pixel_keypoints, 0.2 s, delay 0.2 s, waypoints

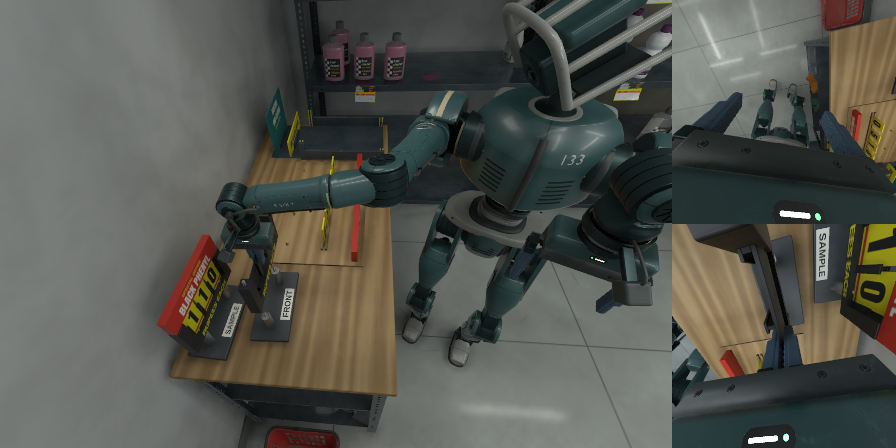R -195 89 786, 5 64 76, -100 -1 7, 4. L 341 97 477, 5 65 76, -87 -35 36, 110. Base. Camera 863, -5 -65 -76

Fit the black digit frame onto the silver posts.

R411528505426570505420570505 L766521501 B500500500
